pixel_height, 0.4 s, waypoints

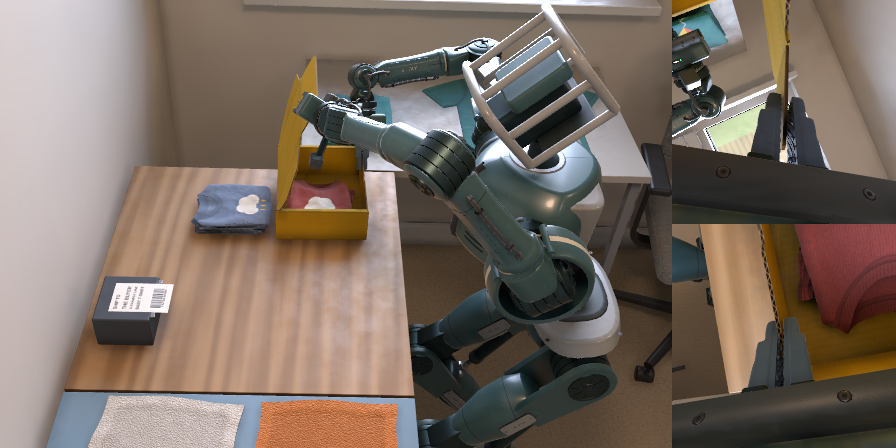R 97 1154 1541, 2 87 -50, -100 1 -3, 3. L -24 898 1373, -29 43 85, -81 -58 1, 7. Base. Camera 1220, 2 66 75, 100 -3 0

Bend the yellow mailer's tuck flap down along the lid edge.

R365164066499501499502 L312112320500499515501 B500500500
